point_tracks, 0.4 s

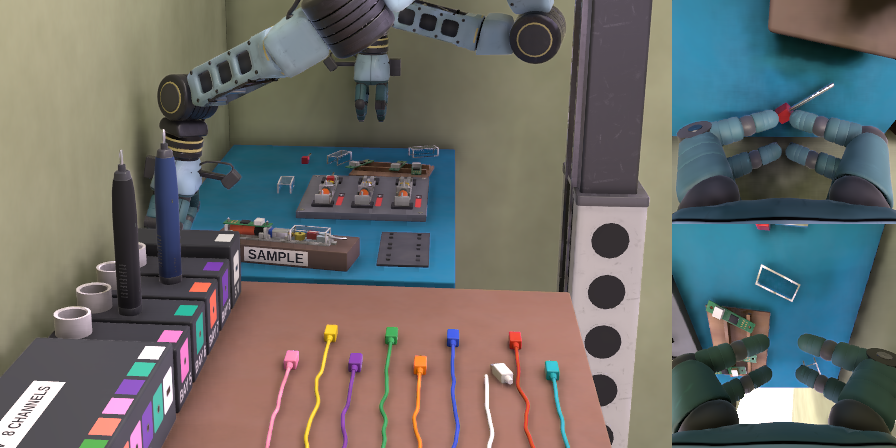R 68 -191 2120, 0 95 30, 9 -30 95, 24, tips 19 -20 109, 19 20 109, -19 19 109, -19 -20 109. L -248 25 1666, -17 94 31, -10 29 -95, 9, tips 18 12 108, 19 -13 108, -19 -10 107, -19 10 107. Base. Camera 526, 0 -95 -30
0: (371.4, 58.9, 2.084)
1: (370.0, 124.6, 2.099)
2: (371.5, 119.8, 2.141)
3: (0.019, -0.020, 0.109)
4: (0.019, 0.020, 0.109)
5: (-0.019, 0.019, 0.109)
6: (-0.019, -0.020, 0.109)
10: (178.5, 162.9, 1.629)
11: (165.9, 242.8, 1.652)
12: (170.5, 236.8, 1.679)
13: (0.018, 0.012, 0.108)
14: (0.019, -0.013, 0.108)
15: (-0.019, -0.010, 0.107)
16: (-0.019, 0.010, 0.107)
base: (0.000, 0.000, 0.000)

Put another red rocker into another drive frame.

0: (371.4, 58.9, 2.084)
1: (370.0, 124.6, 2.099)
2: (371.5, 119.7, 2.141)
6: (-0.019, -0.019, 0.109)
10: (197.0, 157.4, 1.659)
11: (185.0, 235.0, 1.687)
12: (187.9, 231.0, 1.706)
13: (0.018, 0.010, 0.107)
14: (0.019, -0.010, 0.107)
16: (-0.019, 0.009, 0.107)
